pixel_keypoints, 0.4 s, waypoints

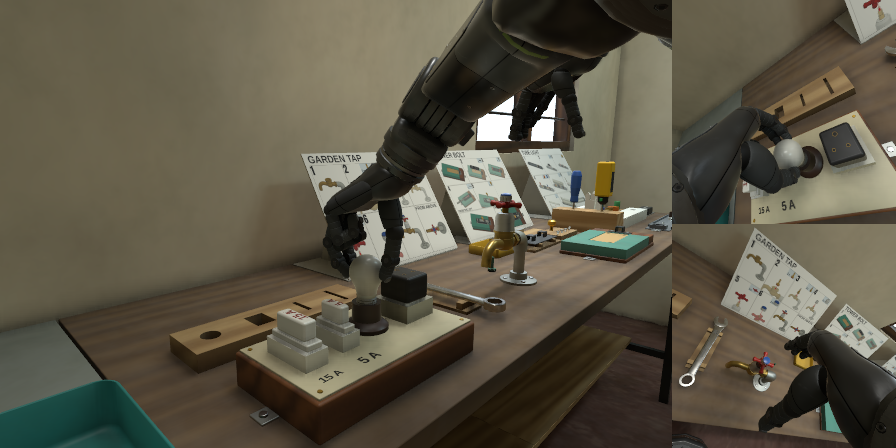R 357 -157 743, 1 99 17, -51 -14 85, 96, tips 15 -12 123, 21 106 124, 4 106 125, -13 107 122, -28 104 102. L 38 56 555, 2 99 17, 80 9 -59, 36, tips 16 -20 124, 24 -71 125, 6 -70 125, -11 -43 56, -22 -42 50. Camera 276, -1 -99 -17

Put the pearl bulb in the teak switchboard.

R711252501739360501677364501 L529423501535570495524558506t502478495i499512497m500510497r500500500l501501500
